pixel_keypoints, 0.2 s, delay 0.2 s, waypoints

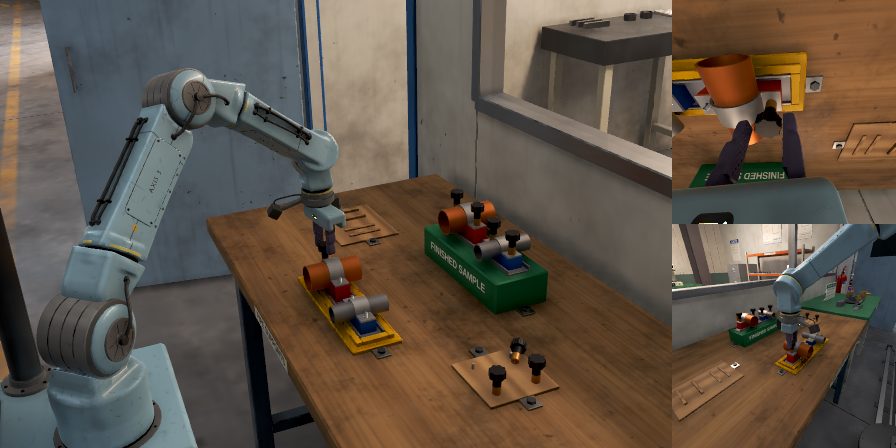R -32 36 1574, 6 91 41, -50 -33 80, 37. Base. Camera 774, -6 -91 -41

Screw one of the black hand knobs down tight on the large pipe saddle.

R476448492493528505466528481 B500500500
